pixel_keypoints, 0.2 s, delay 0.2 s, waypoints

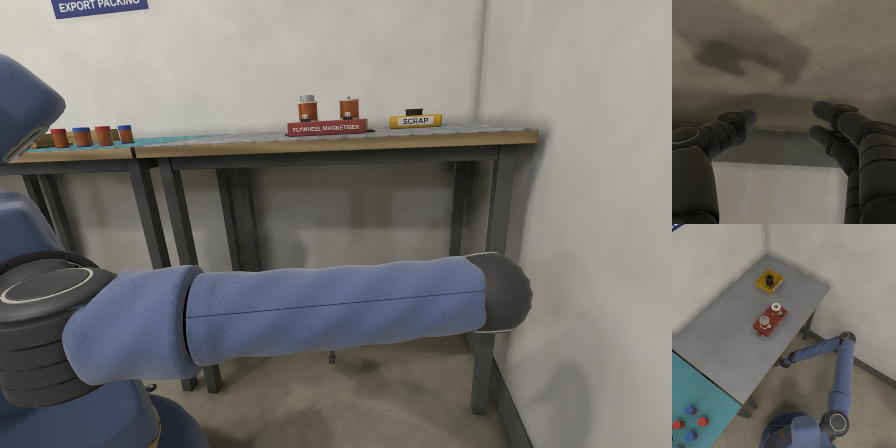R 10 407 1129, 14 50 86, -99 0 16, 59, tips 0 -41 177, 15 40 178, -15 40 178. Base. Camera 845, -5 -95 -31

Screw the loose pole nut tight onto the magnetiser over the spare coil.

R501638586513658572498657569t500510498i500491498m500490498 B500500500
